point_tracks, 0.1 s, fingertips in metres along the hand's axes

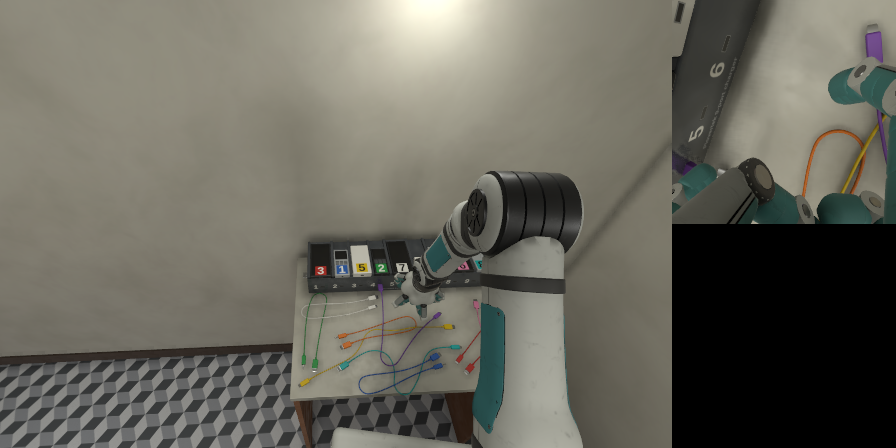R 247 231 974, 6 48 88, -46 79 -40, 39, tips 0 28 100, 53 -18 145, 16 22 109, -16 22 108, -54 -18 146. Base. Camera 922, 0 -73 -69
0: (420.1, 284.8, 0.869)
1: (416.4, 288.0, 0.986)
2: (409.6, 304.5, 0.963)
3 thumb: (0.000, 0.028, 0.100)
4 index: (0.053, -0.018, 0.145)
5 middle: (0.016, 0.022, 0.109)
6 ring: (-0.016, 0.022, 0.108)
7 little: (-0.054, -0.018, 0.146)
base: (0.000, 0.000, 0.000)

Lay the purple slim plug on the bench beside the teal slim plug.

0: (430.6, 287.7, 0.880)
1: (430.2, 295.2, 0.989)
2: (420.2, 309.3, 0.968)
4 index: (0.056, -0.018, 0.146)
5 middle: (0.016, 0.022, 0.108)
6 ring: (-0.015, 0.022, 0.108)
7 little: (-0.055, -0.018, 0.146)
